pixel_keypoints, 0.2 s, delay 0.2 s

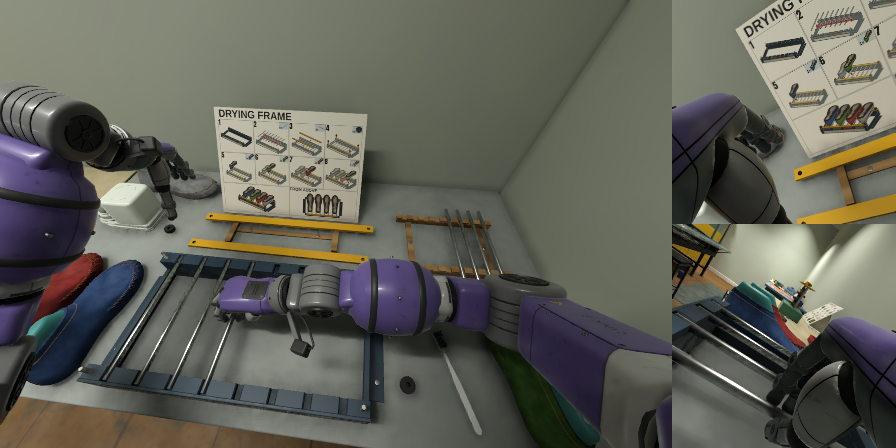R -207 183 487, -47 55 69, -87 -40 -27, 10, tips 15 33 124, 24 58 126, 6 58 126, -11 43 56. L -310 -62 485, 0 66 75, 13 75 -65, 96, tips 15 12 123, 21 -106 124, 4 -106 125, -12 -107 122. Base. Head -7 49. Camera 552, 0 -66 -75

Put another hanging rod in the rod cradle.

R409603499406639502386630496t500497500i500506500m500506500r501497509 L310369500 B500500500
